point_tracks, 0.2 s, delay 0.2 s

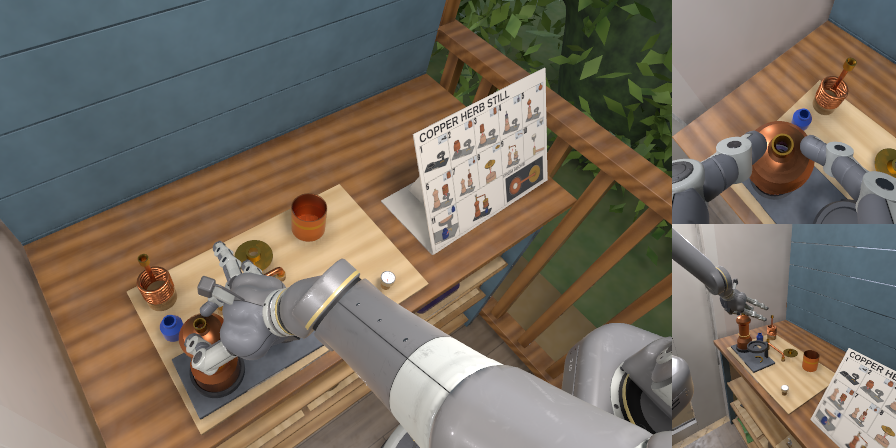R -200 152 731, -73 22 65, 24 -81 54, 29, tips 0 -28 176, 30 118 162, 0 25 178, -30 119 162. Base. Camera 940, 7 -58 -81
0: (252.1, 316.0, 0.653)
1: (196.9, 338.6, 0.717)
2: (209.5, 308.6, 0.744)
3: (0.000, -0.028, 0.176)
4: (0.030, 0.118, 0.162)
5: (0.000, 0.025, 0.178)
6: (-0.030, 0.119, 0.162)
base: (0.000, 0.000, 0.000)

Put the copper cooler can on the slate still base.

0: (263.7, 303.9, 0.628)
1: (206.1, 327.5, 0.694)
2: (219.7, 296.8, 0.721)
3: (0.000, -0.027, 0.176)
4: (0.030, 0.124, 0.157)
5: (0.000, 0.026, 0.178)
6: (-0.030, 0.124, 0.158)
